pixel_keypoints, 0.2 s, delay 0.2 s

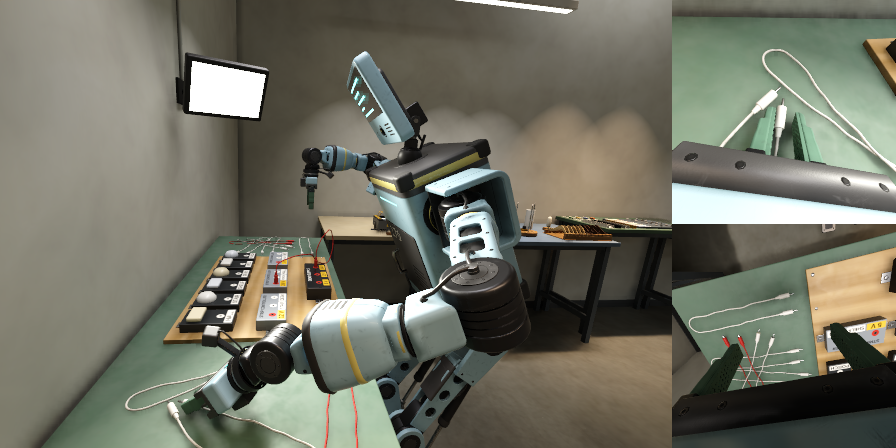R -113 -87 1444, -5 98 21, 14 21 -97, 110. L -248 312 584, -77 54 34, 28 -19 94, 22. Base. Camera 443, 5 -98 -21

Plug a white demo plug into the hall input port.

R474428500 L405722499364756483356768518 B500500500
